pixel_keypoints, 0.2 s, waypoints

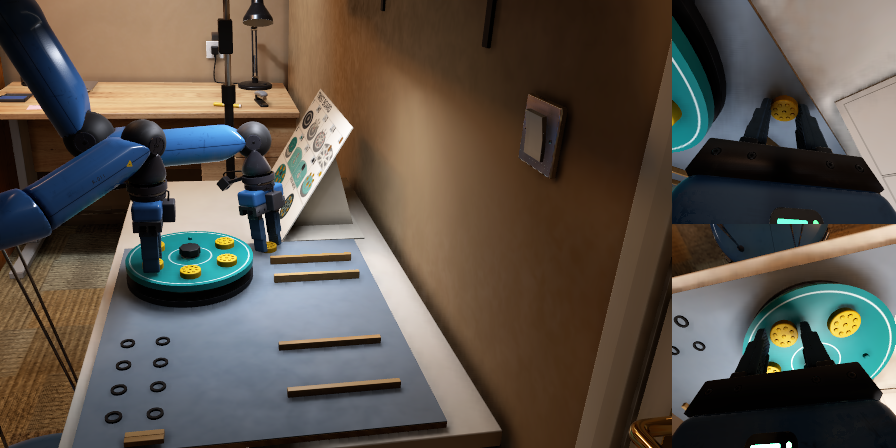R -338 65 1178, -4 92 38, -18 -39 90, 45. L -147 40 1377, 10 95 29, 56 -30 77, 36. Base. Camera 1388, 4 -92 -39

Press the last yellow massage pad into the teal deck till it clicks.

R311452492 L423439496438515494424525499 B500500500
